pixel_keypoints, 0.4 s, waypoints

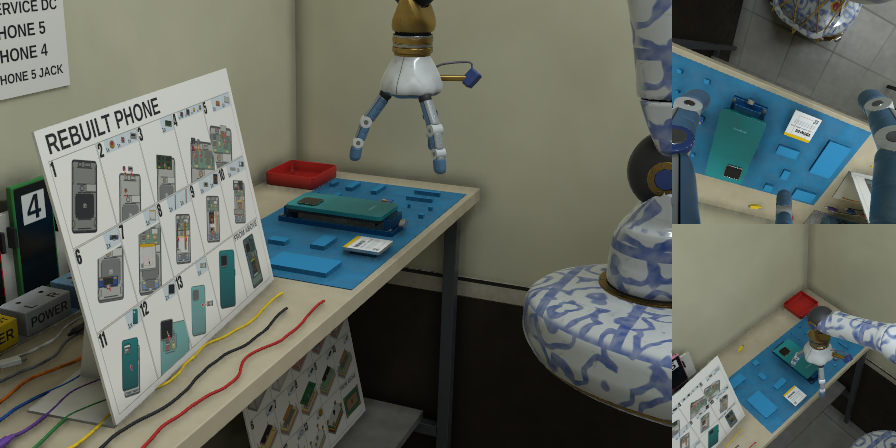R 112 -108 1405, 0 95 31, -53 26 -81, 142, tips 0 -82 147, 71 41 147, -71 41 147. Base. Camera 477, 0 -95 -31

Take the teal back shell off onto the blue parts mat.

R573275500595378500545410500 B565504545
